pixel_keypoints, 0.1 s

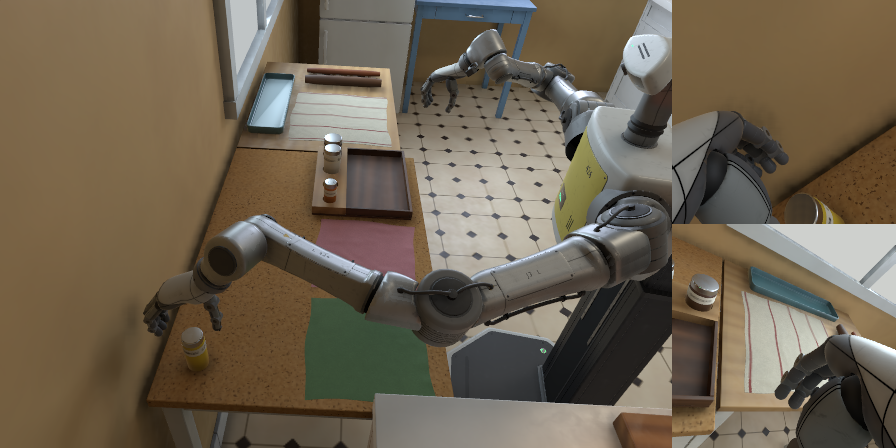R 318 -371 1507, -4 76 65, -82 -39 41, 54, tips 13 16 134, 25 85 135, 6 86 135, -11 86 132. L -275 183 907, -4 76 65, 100 4 0, 85, tips 10 0 134, 25 -101 136, 6 -101 135, -11 -103 131. Base. Camera 871, 5 -76 -65

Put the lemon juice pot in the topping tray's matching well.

R607267499612328498588316501t500500500r500500500 L343581503380648503328644502t500499500m500500500r500500500 B500500500
